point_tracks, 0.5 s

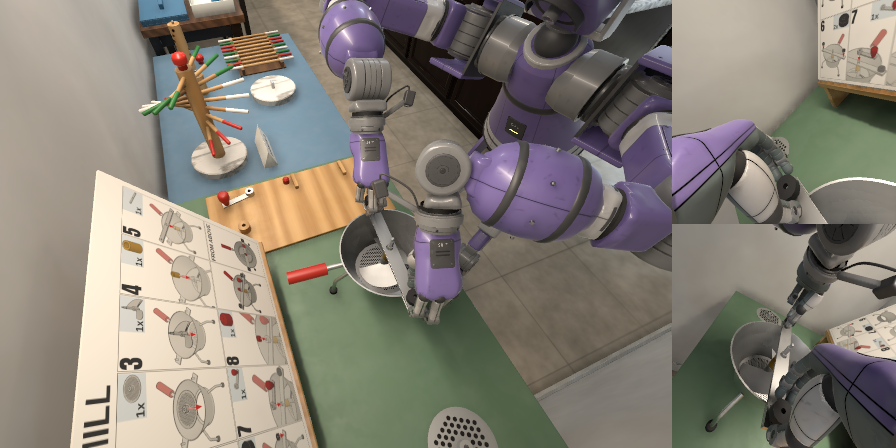R 74 -52 627, 0 57 82, 6 82 -57, 31, tips 15 24 124, 24 70 125, 7 70 126, -10 40 66. L 133 120 510, -1 56 83, -6 -82 56, 31, tips 15 -24 124, 24 -70 125, 6 -70 125, -10 -40 66. Base. Camera 1448, 0 -56 -83
0: (377.8, 153.6, 0.528)
1: (369.4, 188.4, 0.641)
2: (372.6, 207.7, 0.612)
3: (0.015, 0.024, 0.124)
4: (0.024, 0.070, 0.125)
5: (0.007, 0.070, 0.126)
6: (-0.010, 0.040, 0.066)
10: (434.3, 261.7, 0.411)
11: (411.5, 280.6, 0.524)
12: (417.9, 309.9, 0.496)
13: (0.015, -0.024, 0.124)
14: (0.024, -0.070, 0.125)
15: (0.006, -0.070, 0.125)
16: (-0.010, -0.040, 0.066)
base: (0.000, 0.000, 0.000)

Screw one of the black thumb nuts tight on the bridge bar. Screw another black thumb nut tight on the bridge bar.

0: (377.4, 153.8, 0.528)
1: (369.4, 190.7, 0.638)
2: (371.8, 205.4, 0.616)
3: (0.015, 0.030, 0.124)
4: (0.024, 0.063, 0.125)
5: (0.007, 0.062, 0.126)
10: (434.1, 261.1, 0.411)
11: (412.0, 283.0, 0.522)
12: (417.0, 306.1, 0.499)
13: (0.015, -0.029, 0.124)
14: (0.024, -0.063, 0.125)
15: (0.006, -0.063, 0.125)
